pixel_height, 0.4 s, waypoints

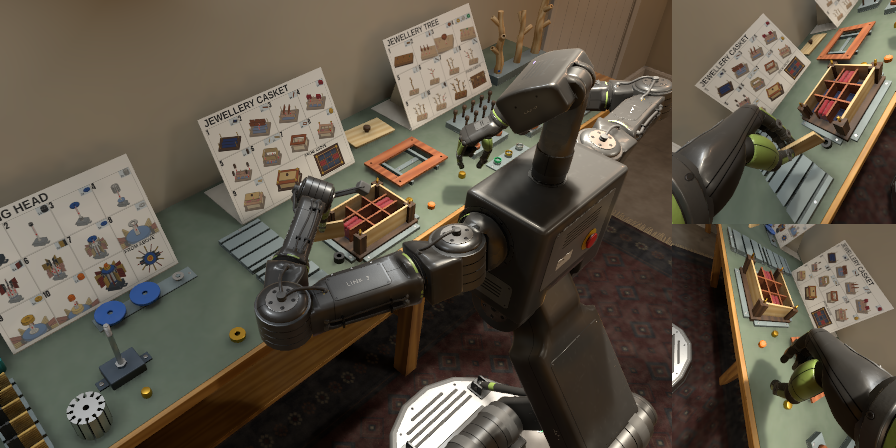R 353 997 1352, -2 100 1, -100 -2 -3, 18, tips 15 24 124, 16 70 126, 6 43 74, -10 40 66, -22 39 59. L -45 952 1067, 6 99 10, 22 8 -97, 3, tips 15 -36 125, 24 -54 126, 6 -55 126, -9 -40 64, -21 -40 58. Base. Camera 1125, -1 67 75, 100 1 0

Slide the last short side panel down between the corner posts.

R470163128500500500499t500501500i500500500m500501500r500500500l500500500 L330206172510550498497t500497499i500502500m500501499r500500500l499500501 B500500500
